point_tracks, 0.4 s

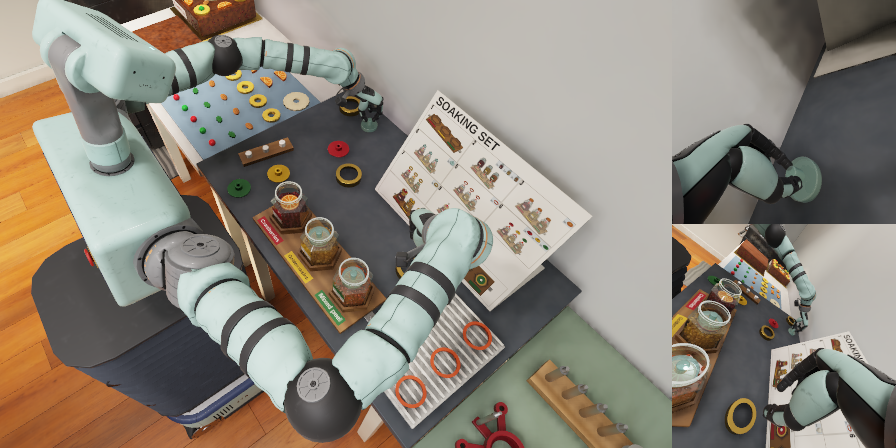R 151 36 803, -2 54 84, -10 -84 53, 11, tips 13 23 105, 13 56 106, 6 37 62. L 99 -309 1234, -3 54 84, -100 7 -7, 3, tips 13 -28 104, 14 -52 105, 5 -37 59. Base. Camera 1745, 2 -54 -84
0: (426.9, 205.7, 0.702)
1: (415.8, 248.7, 0.795)
2: (412.6, 234.7, 0.811)
3: (0.013, 0.023, 0.105)
4: (0.013, 0.056, 0.106)
5: (0.006, 0.037, 0.062)
10: (372.9, 84.3, 1.133)
11: (364.8, 117.8, 1.233)
12: (372.7, 117.5, 1.235)
13: (0.013, -0.028, 0.104)
14: (0.014, -0.052, 0.105)
15: (0.005, -0.037, 0.059)
base: (0.000, 0.000, 0.000)

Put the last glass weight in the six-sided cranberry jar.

0: (426.9, 205.7, 0.702)
1: (415.8, 248.7, 0.795)
2: (412.6, 234.8, 0.811)
3: (0.013, 0.024, 0.104)
4: (0.013, 0.057, 0.106)
10: (372.4, 76.6, 1.103)
11: (364.7, 111.7, 1.203)
12: (371.6, 111.4, 1.205)
13: (0.014, -0.038, 0.101)
14: (0.015, -0.042, 0.102)
15: (0.005, -0.037, 0.057)
